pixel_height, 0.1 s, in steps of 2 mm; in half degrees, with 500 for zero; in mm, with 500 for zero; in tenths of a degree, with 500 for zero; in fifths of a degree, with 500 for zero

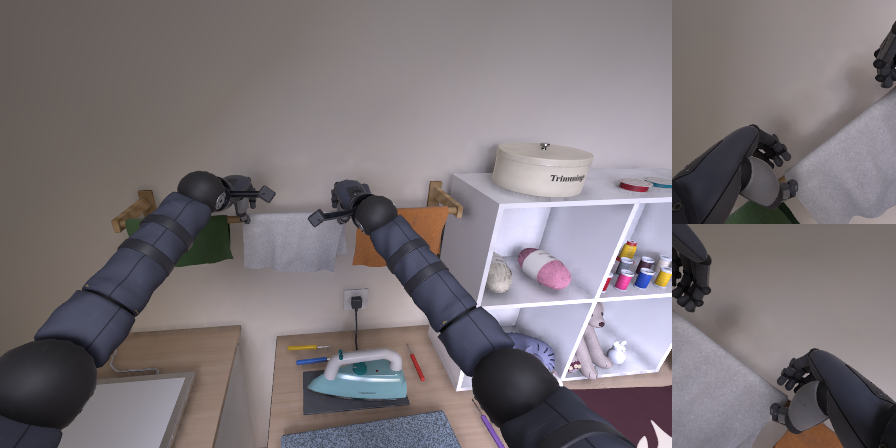R 8 298 710, -16 74 65, -17 -67 72, 27, tips 15 26 124, 21 67 125, 4 68 125, -13 68 122, -27 71 109. L -206 290 692, 0 86 52, -1 52 -86, 27, tips 15 -26 125, 21 -68 126, 4 -67 126, -13 -69 122, -28 -70 109. Base. Head -6 25. Camera 1586, 0 42 91, 100 0 0

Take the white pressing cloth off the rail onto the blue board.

R335211642517499504501t500500500i500500500m500500500r500500500l500500500 L252210647496501500501t500500500i500500500m500500500r500500500l500500500 B500500500
